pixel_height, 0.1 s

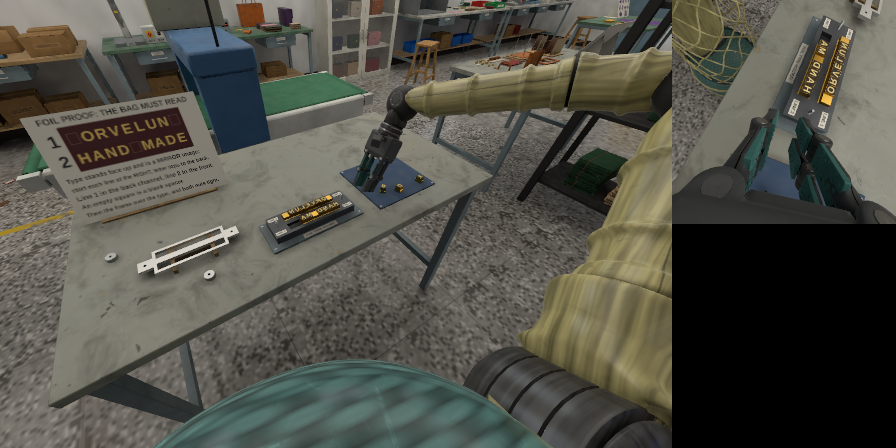R 86 450 608, -39 87 -31, -64 -1 77, 25. Base. Camera 542, 0 72 70, 100 0 0

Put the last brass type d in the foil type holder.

R383177088500495499500 B500500500
